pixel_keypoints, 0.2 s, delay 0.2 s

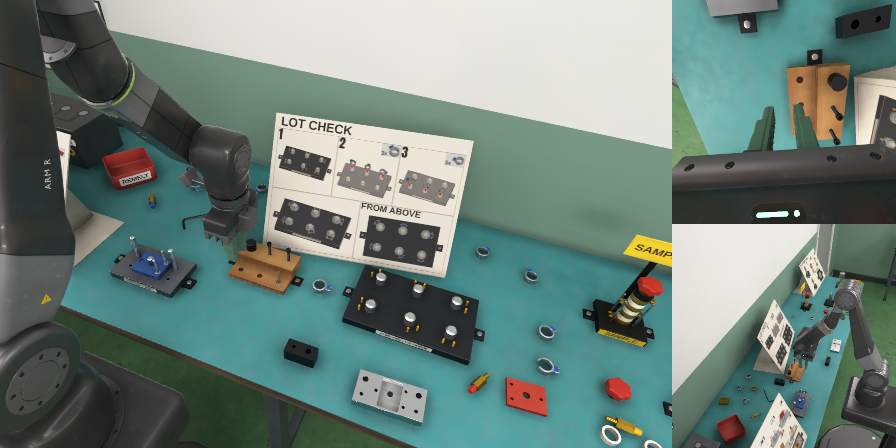R -195 51 830, -6 73 68, 35 -62 70, 21. Base. Camera 716, 5 -73 -68

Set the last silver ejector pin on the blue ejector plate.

R437481519435560518444539517 B500500500
